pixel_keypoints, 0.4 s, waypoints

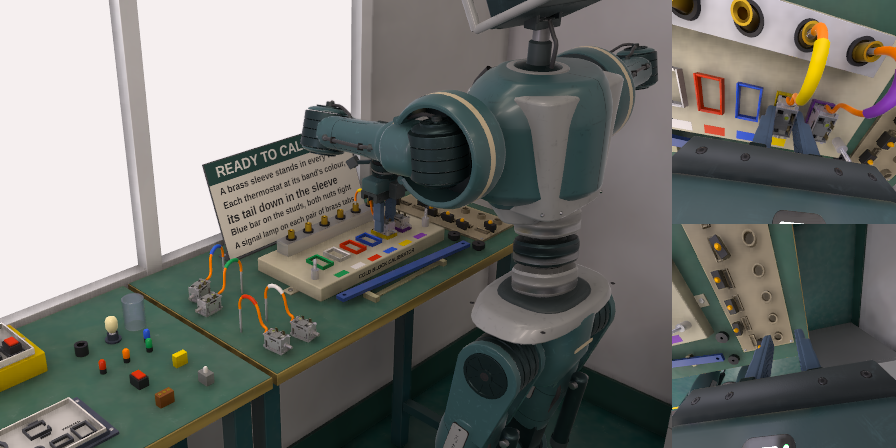R 372 -138 2024, 0 91 42, 70 -30 64, 31. L 109 0 1902, -1 91 42, 70 -30 65, 24. Base. Camera 849, 0 -91 -42

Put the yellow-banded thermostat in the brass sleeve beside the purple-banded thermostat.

R656342500 L549428501552497499542504502
